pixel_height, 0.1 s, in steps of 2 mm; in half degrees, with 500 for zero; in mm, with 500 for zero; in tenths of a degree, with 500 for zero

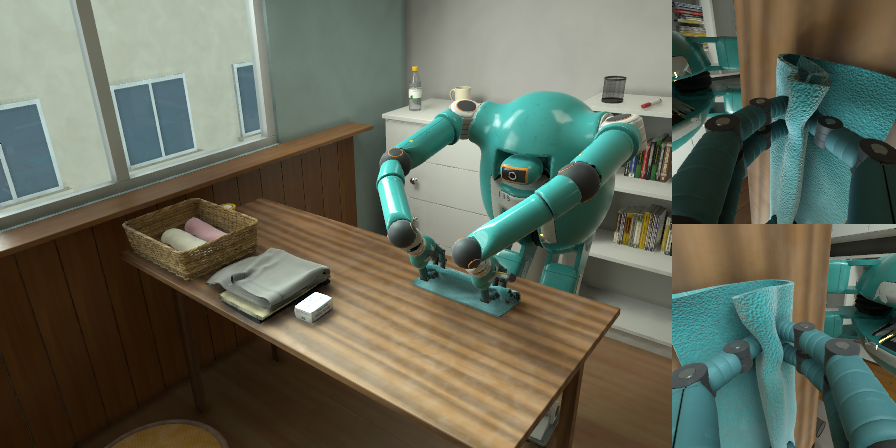R 247 747 1374, 49 70 53, 47 -72 51, 7, tips 0 -25 144, 12 -1 146, -12 0 146. L 382 747 1245, 48 70 52, -47 71 -52, 8, tips 0 23 145, 12 -1 147, -12 -1 147. Base. Camera 1557, -2 40 92, 100 6 0

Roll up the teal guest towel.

R437265405494501506493t500508498i500496497m500495497 L497286404494500505492t500492498i500505497m500506497 B500500500
